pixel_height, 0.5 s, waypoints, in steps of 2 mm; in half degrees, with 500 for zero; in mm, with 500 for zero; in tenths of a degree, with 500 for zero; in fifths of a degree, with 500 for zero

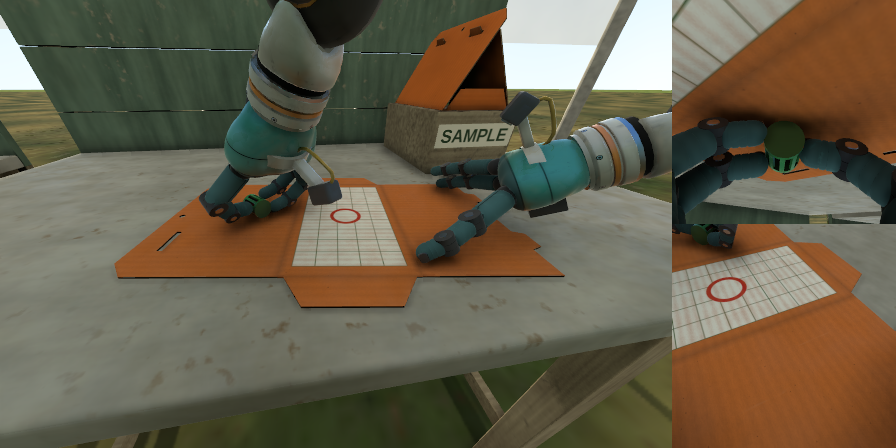R 119 139 268, -76 52 38, 42 -5 91, 126, tips 0 -102 126, 12 102 129, -12 102 128. L -105 137 263, -42 83 37, -66 0 -75, 19, tips 0 18 128, 12 -18 129, -12 -17 129. Base. Head 0 32. Camera 966, 0 52 85, 100 0 0

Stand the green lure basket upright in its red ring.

R423207414499501500500t500501500i500500500m500502498 L254200420497497496485t500498499i500503500m500504499 B500500500
